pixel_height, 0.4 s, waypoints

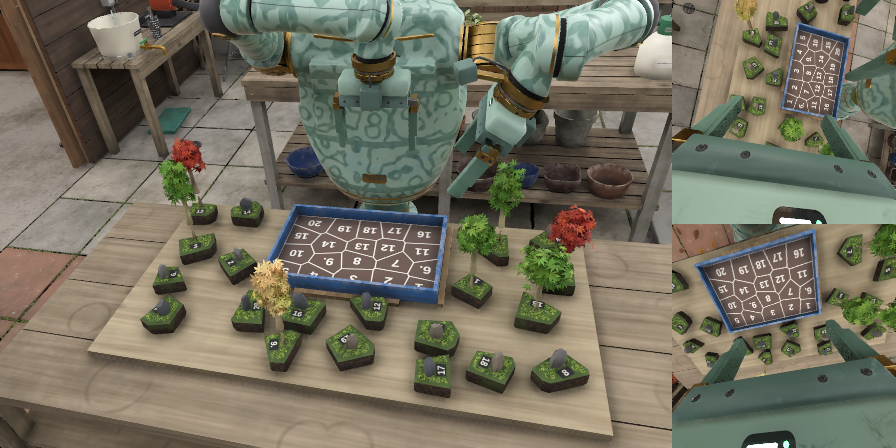R 30 465 819, 0 100 0, 97 0 -24, 110. L 148 440 682, -50 86 14, 25 -1 97, 110. Base. Camera 794, -5 62 79, 100 9 0

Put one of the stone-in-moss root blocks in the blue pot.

R376139329 L463164355498501497500 B500500500
